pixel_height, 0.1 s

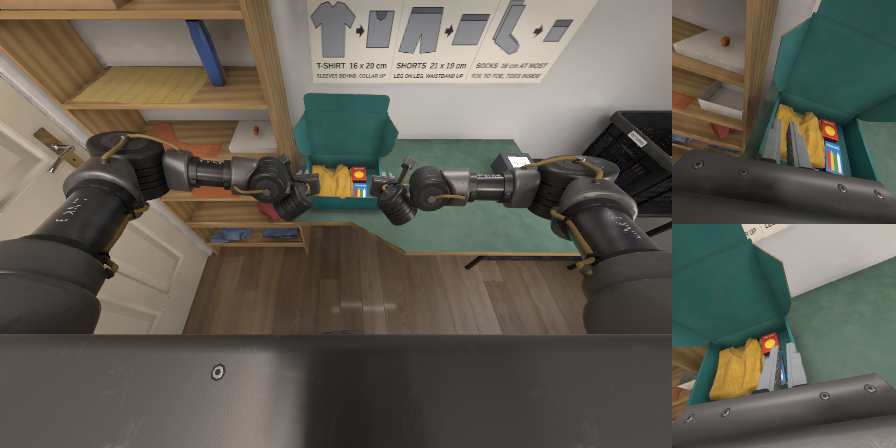R 159 514 506, 8 45 89, 99 8 -13, 9. L -102 515 518, 0 45 89, 100 -8 4, 9. Base. Head 0 57. Camera 711, 0 84 54, 100 0 0

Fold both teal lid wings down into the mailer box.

R386168211494497498504 L302165210494503502504
